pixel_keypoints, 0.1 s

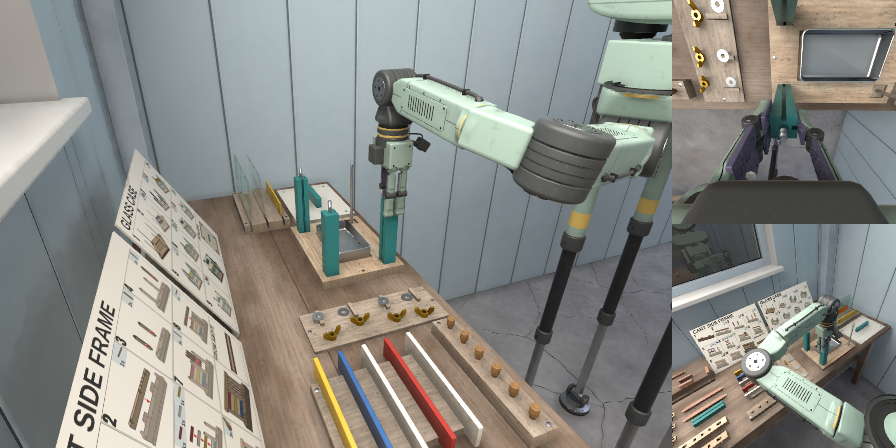R 118 -44 890, 1 90 44, -35 -41 84, 29. Base. Camera 1252, -1 -89 -45

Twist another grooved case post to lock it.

R555388500554470514550465486 B500500500
